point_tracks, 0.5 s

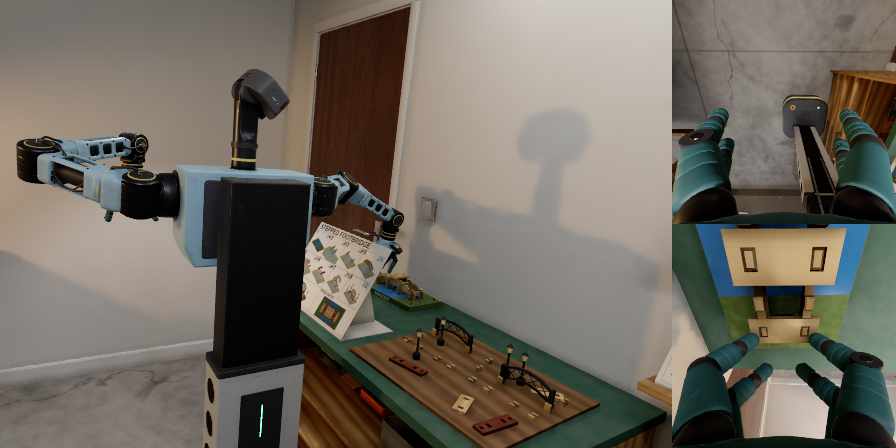R 179 179 1843, -18 93 32, -83 2 -55, 50, tips 19 -33 131, 19 34 131, -19 21 129, -19 -21 129. L -630 -24 1414, -9 98 18, 86 -1 51, 112, tips 19 66 131, 19 -66 131, -19 -66 131, -19 66 131. Base. Camera 567, 9 -98 -18
0: (386.0, 240.2, 1.805)
1: (386.2, 266.9, 1.863)
2: (372.6, 268.3, 1.824)
3: (0.019, -0.033, 0.131)
4: (0.019, 0.034, 0.131)
5: (-0.019, 0.021, 0.129)
6: (-0.019, -0.021, 0.129)
10: (131.3, 176.5, 1.392)
11: (153.5, 215.2, 1.447)
12: (107.1, 215.4, 1.380)
13: (0.019, 0.066, 0.131)
14: (0.019, -0.066, 0.131)
15: (-0.019, -0.066, 0.131)
16: (-0.019, 0.066, 0.131)
base: (0.000, 0.000, 0.000)

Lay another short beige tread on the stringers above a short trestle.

0: (386.0, 240.5, 1.806)
1: (387.7, 267.1, 1.868)
2: (371.0, 268.7, 1.820)
3: (0.018, -0.041, 0.131)
4: (0.019, 0.042, 0.131)
5: (-0.019, 0.039, 0.131)
6: (-0.019, -0.039, 0.131)
10: (131.5, 176.4, 1.392)
11: (153.7, 215.1, 1.448)
12: (107.2, 215.3, 1.380)
